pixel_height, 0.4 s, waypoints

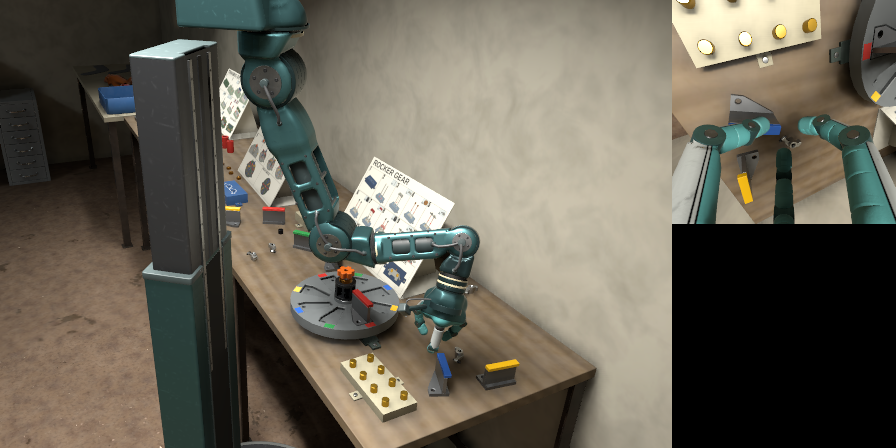R 238 763 1061, -6 94 32, 26 -30 92, 37, tips 0 -27 152, 23 13 153, -23 13 153. Base. Camera 878, 1 42 91, 100 -3 0

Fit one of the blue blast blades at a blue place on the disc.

R444346114503525503501t500501499i499500500m500500500 B500500500
